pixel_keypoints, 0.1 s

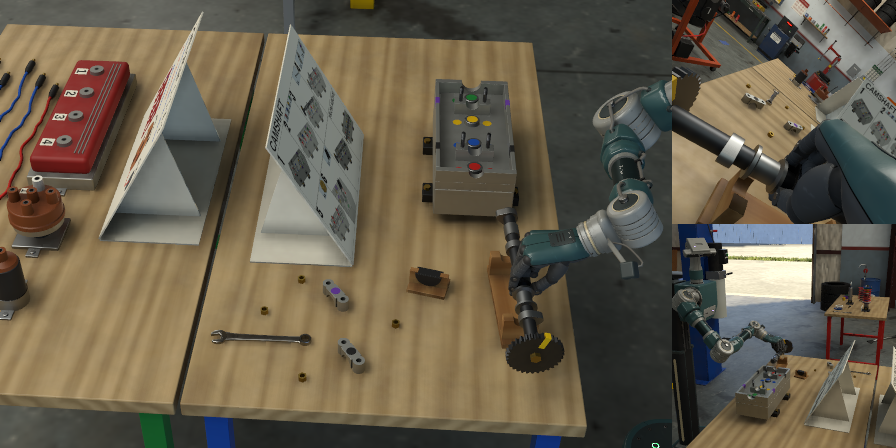R 311 113 1762, -35 71 61, -94 -27 -24, 1, tips 15 36 124, 16 58 125, 6 45 62, -10 43 56, -22 42 51. Base. Camera 1308, 0 -77 -64

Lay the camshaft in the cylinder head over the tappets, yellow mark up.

R718515495688592494680589495t505534484i506471485m500500500r500500500l500500500 B500500500
